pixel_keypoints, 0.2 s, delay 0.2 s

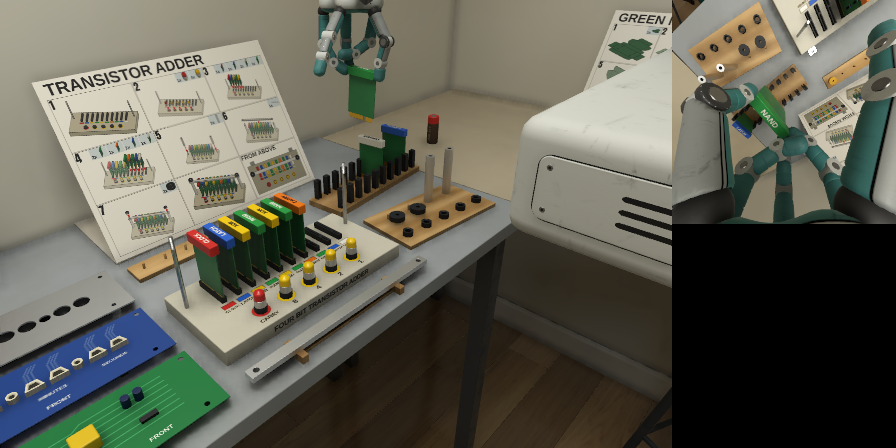R 25 -263 843, 0 90 43, -73 -30 62, 37, tips 0 -60 148, 111 -36 129, 6 8 143, -6 8 143, 16 5 117. Base. Camera 441, -4 -86 -50

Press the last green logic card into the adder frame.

R480148392493277399474272393t500525497i500500500m489486487r511486487l500500499 B500500500
